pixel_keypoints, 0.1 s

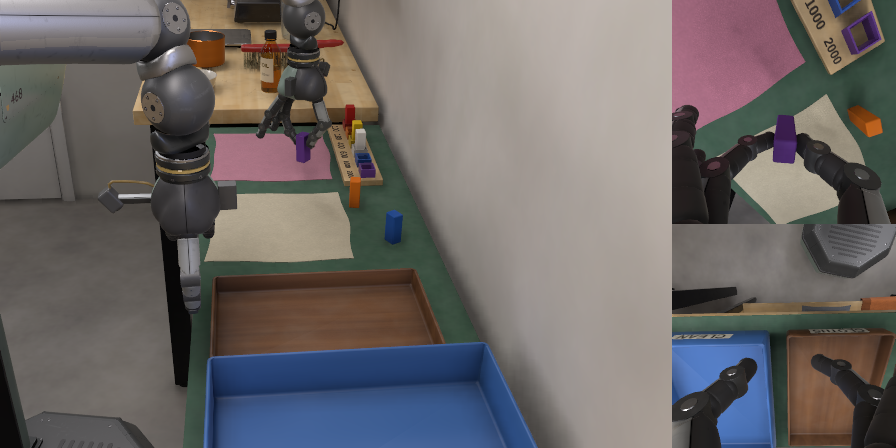R -175 71 894, -3 87 49, -18 -48 86, 52, tips 0 -35 145, 23 103 129, 0 34 147, -23 103 129. L -64 -166 1426, -3 87 49, 86 27 -43, 14, tips 0 18 144, 23 -84 142, 0 -14 146, -23 -84 142. Base. Camera 664, 3 -87 -49

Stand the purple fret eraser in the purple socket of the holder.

R350454500357612498356561502t500501500i500500500m500500500r500500500 L481257496485348499475346493t500489495i500504501m500518492r500504501 B500500500
